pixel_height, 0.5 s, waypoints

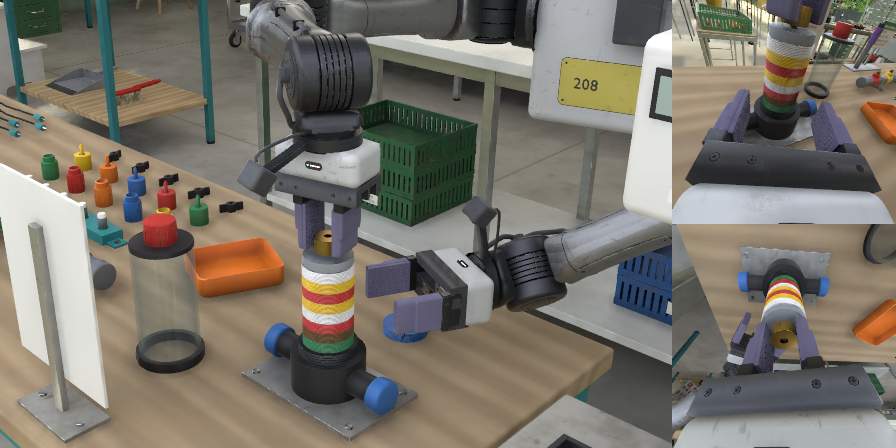R -8 395 841, 0 100 0, -86 0 50, 29. L 61 482 866, -95 0 -33, -33 0 95, 74. Base. Camera 582, 0 41 91, 100 0 0

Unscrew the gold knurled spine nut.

R327235187500457500471 L389296101 B500500500
